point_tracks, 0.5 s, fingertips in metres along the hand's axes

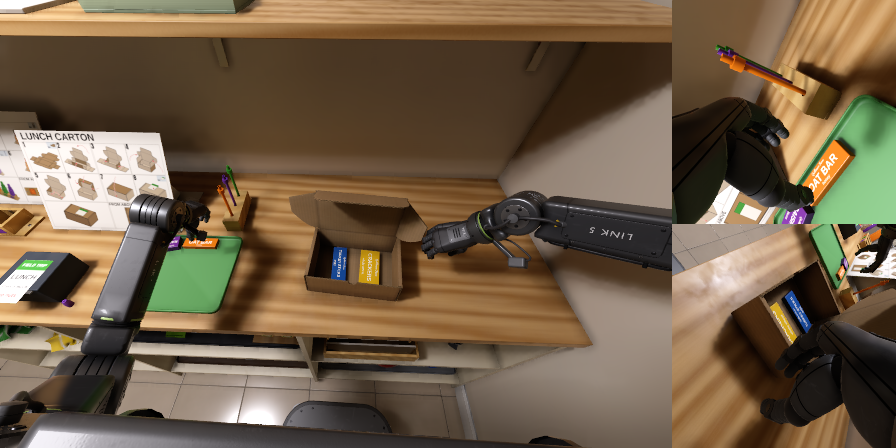R 252 71 592, 15 41 90, -99 8 13, 32, tips 12 17 104, 18 62 106, 4 62 106, -10 62 102, -23 64 92. L -376 11 676, -33 57 75, -16 75 -64, 54, tips 12 -6 105, 18 -73 105, 4 -73 105, -10 -73 102, -23 -75 92. Base. Head 3 50. Camera 632, 0 -64 -77
0: (454.4, 234.3, 0.484)
1: (451.8, 252.1, 0.588)
2: (429.1, 253.5, 0.595)
3 thumb: (0.012, 0.017, 0.104)
4 index: (0.018, 0.062, 0.106)
5 middle: (0.004, 0.062, 0.106)
6 ring: (-0.010, 0.062, 0.102)
7 little: (-0.023, 0.064, 0.092)
10: (193.1, 198.9, 0.586)
11: (190.2, 237.7, 0.653)
12: (204.1, 217.0, 0.700)
13 thumb: (0.012, -0.006, 0.105)
14 index: (0.018, -0.073, 0.105)
15 middle: (0.004, -0.073, 0.105)
16 ring: (-0.010, -0.073, 0.102)
17 little: (-0.023, -0.075, 0.092)
base: (0.000, 0.000, 0.000)
head: (0.053, 0.872)

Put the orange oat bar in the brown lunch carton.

0: (454.4, 234.3, 0.484)
1: (451.7, 252.2, 0.589)
2: (429.0, 253.5, 0.595)
3 thumb: (0.013, 0.017, 0.105)
7 little: (-0.023, 0.063, 0.092)
10: (180.0, 194.8, 0.599)
11: (179.3, 234.9, 0.662)
12: (190.9, 214.3, 0.710)
15 middle: (0.004, -0.073, 0.106)
